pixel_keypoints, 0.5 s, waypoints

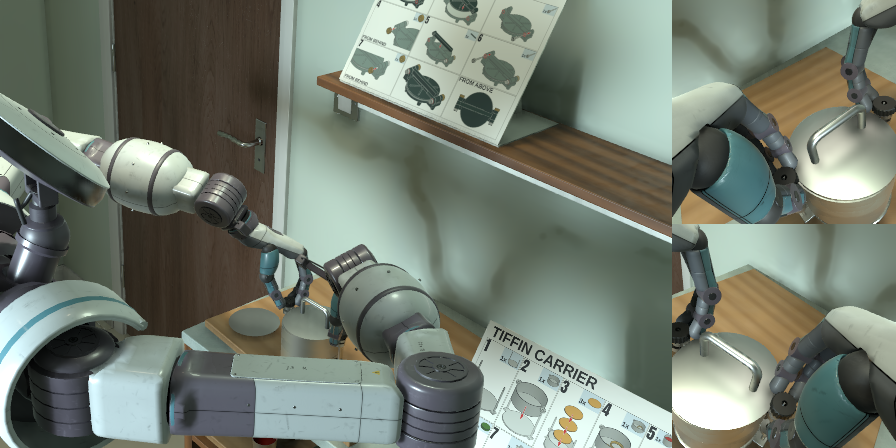R 11 210 1928, -28 79 55, 51 -36 78, 27, tips 19 34 153, 34 81 155, 9 84 154. L -102 152 2022, 6 97 25, -87 17 -46, 16, tips 27 -43 153, 33 -81 155, 8 -77 153. Base. Camera 2075, 7 -88 -47

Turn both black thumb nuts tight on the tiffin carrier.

R522588500500662504507652497t504515497i499492498m500491498 L445525500445610502454607499t501483494i498510497m501508497 B500500500
